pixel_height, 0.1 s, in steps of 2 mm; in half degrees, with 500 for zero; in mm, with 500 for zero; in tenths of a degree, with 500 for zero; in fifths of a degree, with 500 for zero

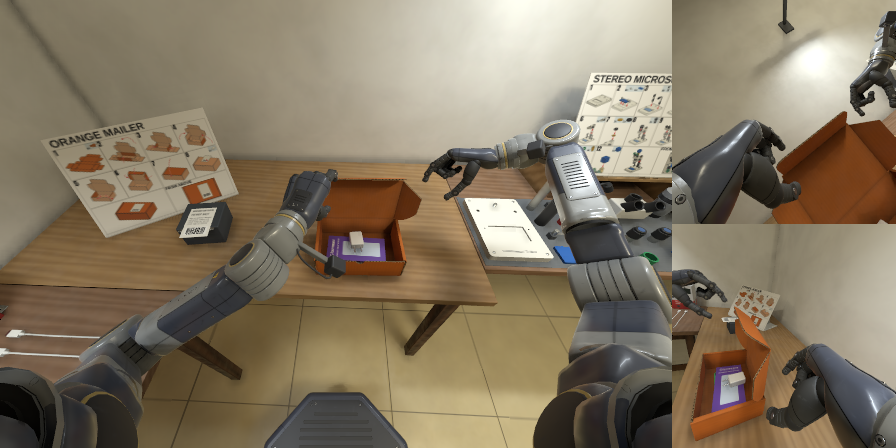R 258 391 479, -52 84 -18, -70 -29 66, 35, tips 15 12 125, 15 81 126, 6 43 74, -10 40 66, -21 39 59. L -13 342 392, 28 62 73, -24 78 -58, 33, tips 15 -14 124, 15 -81 125, 6 -43 73, -10 -41 64, -22 -40 58. Base. Head 0 48. Camera 1360, 0 75 67, 100 0 0

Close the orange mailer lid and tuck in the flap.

R437185484500500500499t500500500i500500500m500500500r500500500l501499500 L311194507486512505501t500500500i500500500m500500500r500500501l500500501 B500500500 E501500
